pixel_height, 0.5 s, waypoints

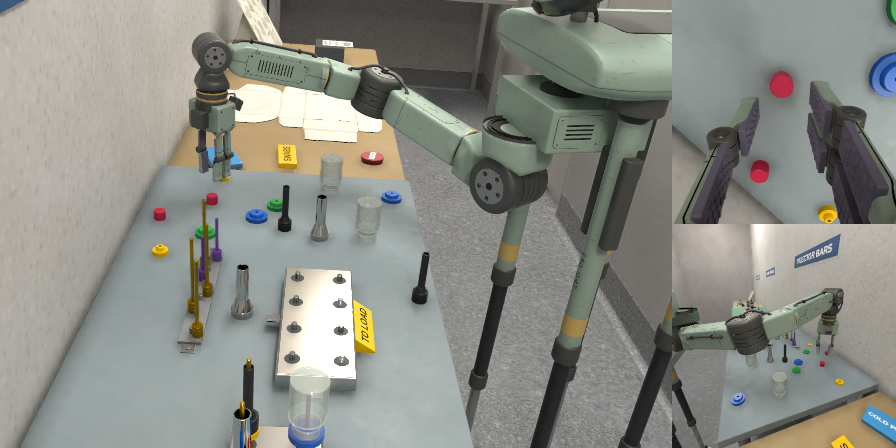R -217 630 1391, 0 100 0, 82 0 -57, 39. Base. Camera 715, 3 47 88, 100 -7 0

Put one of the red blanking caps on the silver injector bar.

R211192023500497500500
